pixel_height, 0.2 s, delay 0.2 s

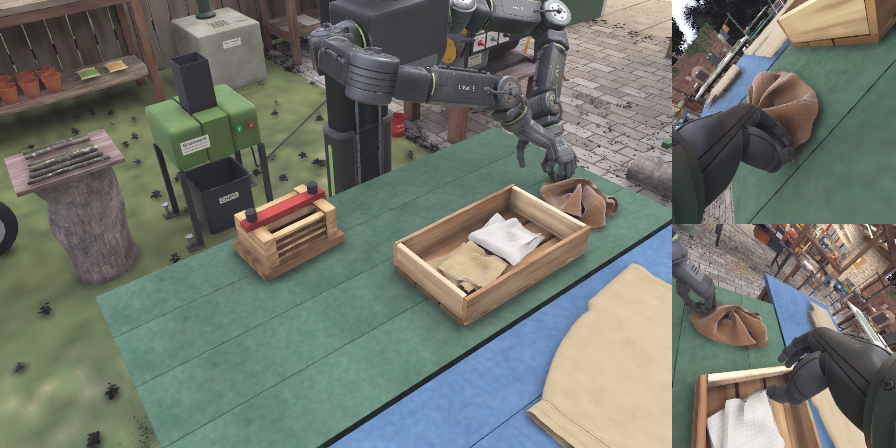R 411 671 1082, 0 100 0, 99 0 -15, 34, tips 12 17 104, 18 63 106, 3 63 105, -11 63 102, -24 65 92. L 550 847 1278, 1 100 -4, -37 4 93, 2, tips 13 -35 102, 18 -48 104, 3 -50 104, -11 -50 102, -23 -52 92. Base. Camera 858, -4 60 80, 100 6 0

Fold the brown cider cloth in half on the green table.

R533162187500500500501t500501500i500501500m500500500r500500500l500500500 L553179008501500500529t500519503i500489502m500491502r500493500l500493500 B500500500
